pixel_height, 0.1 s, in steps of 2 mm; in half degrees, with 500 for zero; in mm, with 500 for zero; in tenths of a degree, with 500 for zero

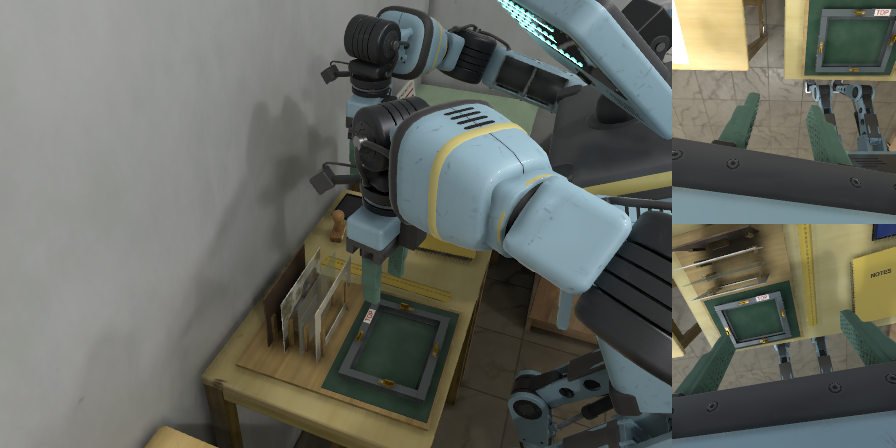R 59 491 882, 0 100 0, 37 0 93, 110. L 64 475 523, 0 100 0, 57 0 82, 50. Base. Camera 1588, 0 59 80, 100 0 0

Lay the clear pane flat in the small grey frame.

R367153549 L369274542500523500476 B500500500
